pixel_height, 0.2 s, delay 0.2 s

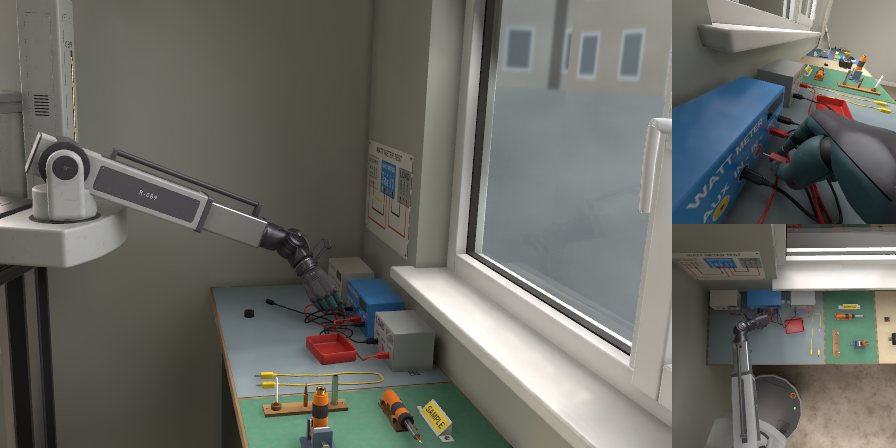R 37 641 1803, 50 85 13, 27 -1 -96, 0, tips 17 38 123, 16 60 122, 7 33 71, -8 29 64, -17 31 57. Base. Camera 678, 1 22 98, 100 -4 0

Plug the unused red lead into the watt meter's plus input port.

R343310038500498499500t500509497i501493498m500500500r499500498l501500500 B500500500
